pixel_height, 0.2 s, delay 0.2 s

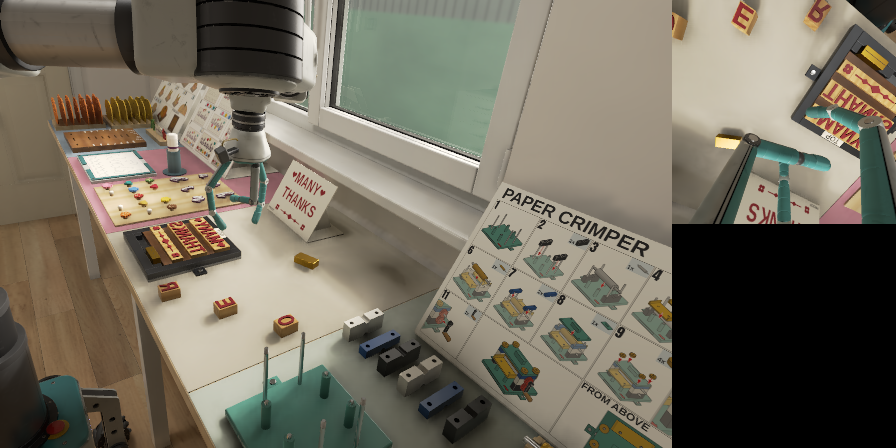R -150 405 780, -4 100 0, -62 -2 78, 77, tips 0 53 154, 35 21 199, -35 20 199. Base. Camera 495, 4 44 90, 100 -9 0

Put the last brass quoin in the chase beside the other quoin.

R275226091466567485499t500500500i500500500m500500500 B500500500
